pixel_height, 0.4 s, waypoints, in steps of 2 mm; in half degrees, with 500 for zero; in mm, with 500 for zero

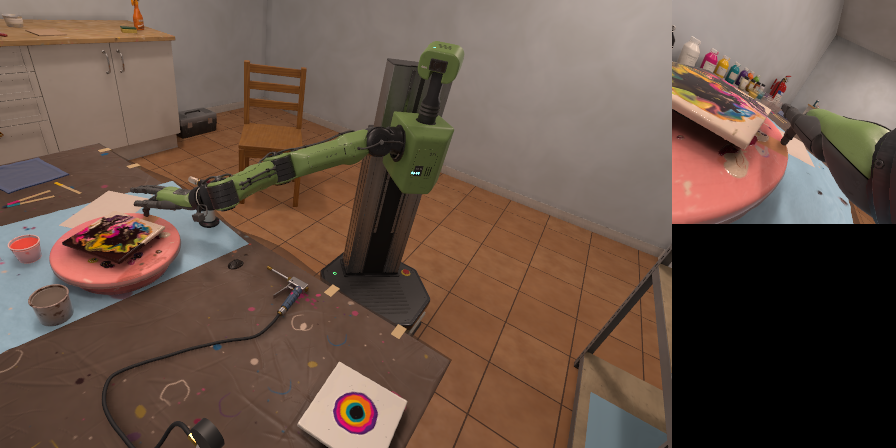R -398 617 832, -45 89 8, -85 -46 27, 1, tips 55 103 76, 22 85 125, 4 153 102, -18 145 97. Camera 1431, 8 56 83, 99 -14 0

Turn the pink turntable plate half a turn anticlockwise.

R160220407500500500499t501500500i499499500m500500500r500499501
